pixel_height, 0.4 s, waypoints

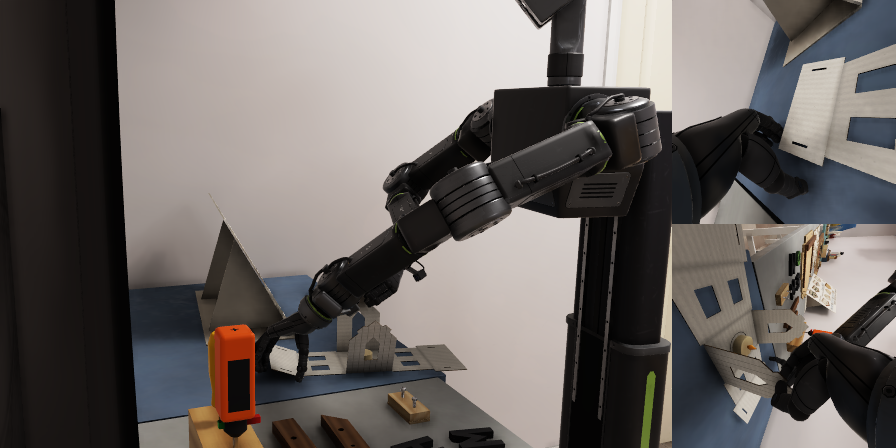R 58 386 1283, -76 64 -11, 14 0 -99, 0, tips 13 27 91, 17 37 88, 5 38 53, -9 35 47, -18 35 43. L -94 468 1138, -16 96 -21, 89 5 -44, 62, tips 12 -2 104, 17 -77 105, 3 -77 105, -10 -77 102, -23 -77 91. Base. Camera 487, 0 17 99, 100 -1 0

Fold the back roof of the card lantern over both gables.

R361307094500500498500t503517489i503486488m500500500r501499501l500500500 L284370019500500500501t500500500i500500500m500500500r500500500l500499499 B500500500
